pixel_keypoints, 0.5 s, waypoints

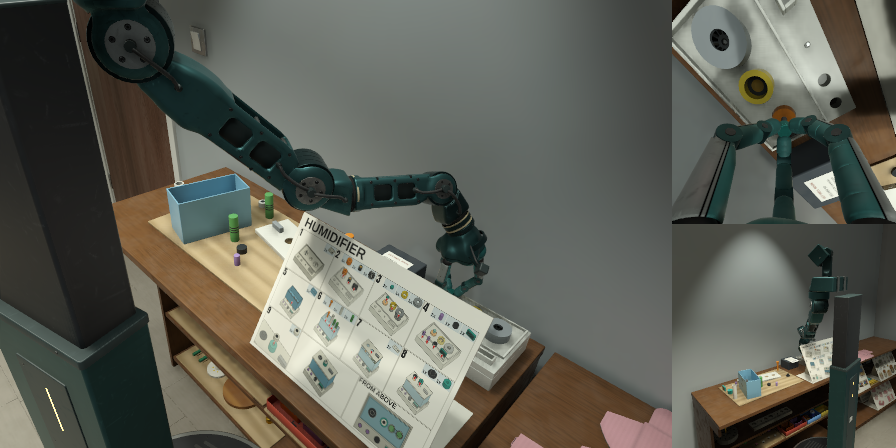R 250 141 1040, -5 85 52, -95 -20 24, 13, tips 0 -14 151, 13 8 152, -13 7 152. Base. Camera 752, 5 -85 -52

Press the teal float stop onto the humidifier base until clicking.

R627534502618601508609598504t500507497i488492493m513492492 B500500500
